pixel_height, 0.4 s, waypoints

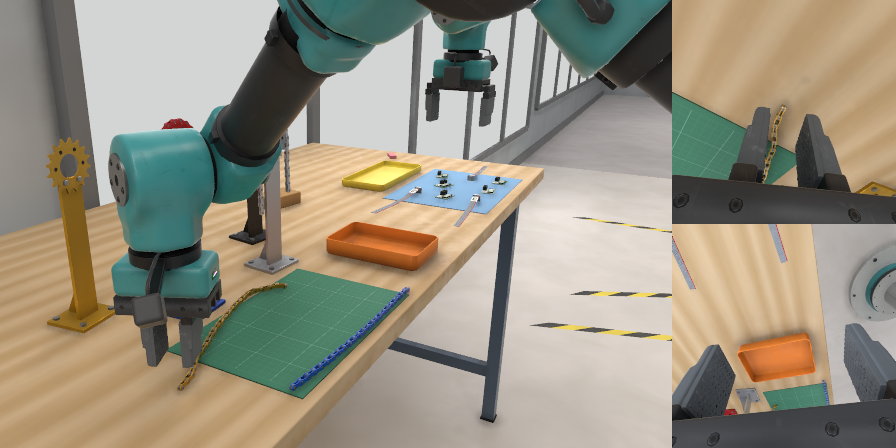R 233 151 1101, 0 100 1, 84 0 -54, 94. L -168 319 538, 0 100 0, -100 0 6, 26. Camera 377, 0 32 95, 100 -1 0

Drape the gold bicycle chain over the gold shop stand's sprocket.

R457116226 L209307056500506500500
